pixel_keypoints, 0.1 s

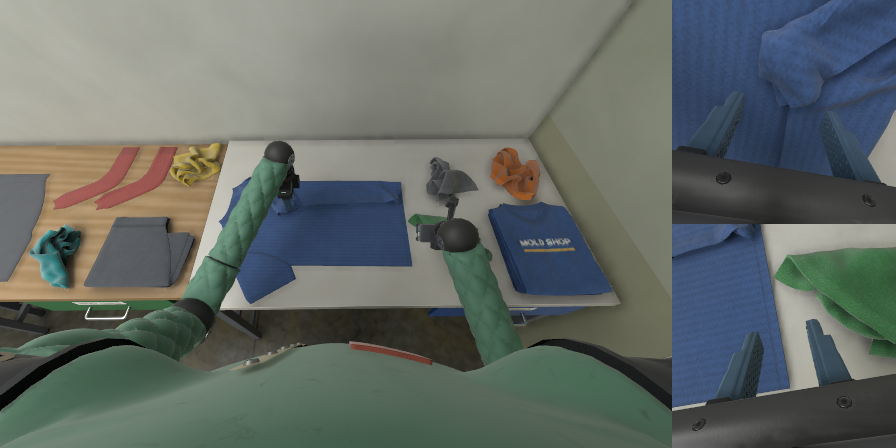R 278 19 827, 0 -6 100, 100 0 0, 39. L -166 -91 974, 0 52 85, 0 -85 52, 68. Base. Head 0 58. Camera 1674, 0 -52 -85

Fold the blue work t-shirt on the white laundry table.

R604513500580508500599508500 L448428504 B500500500 E500500
